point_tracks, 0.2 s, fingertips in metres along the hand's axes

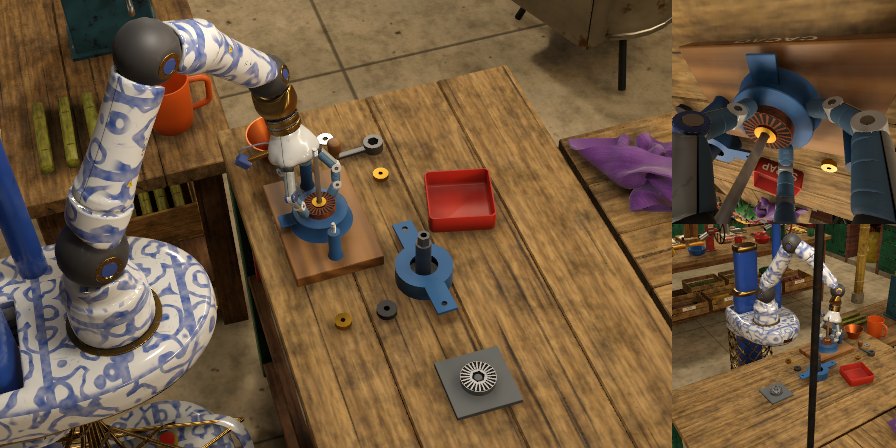R -45 -47 1978, 28 80 54, 31 -60 73, 58, tips 0 -39 146, 31 15 145, -31 21 146. Base. Camera 2295, -5 -67 -74
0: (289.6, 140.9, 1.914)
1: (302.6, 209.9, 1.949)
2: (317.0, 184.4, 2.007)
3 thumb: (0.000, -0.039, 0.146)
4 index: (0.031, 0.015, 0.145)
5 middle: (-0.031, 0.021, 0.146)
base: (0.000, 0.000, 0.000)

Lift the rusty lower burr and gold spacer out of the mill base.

0: (288.8, 141.7, 1.909)
1: (305.7, 207.8, 1.950)
2: (315.4, 186.7, 1.997)
3 thumb: (0.000, -0.025, 0.142)
4 index: (0.017, 0.010, 0.141)
5 middle: (-0.020, 0.003, 0.140)
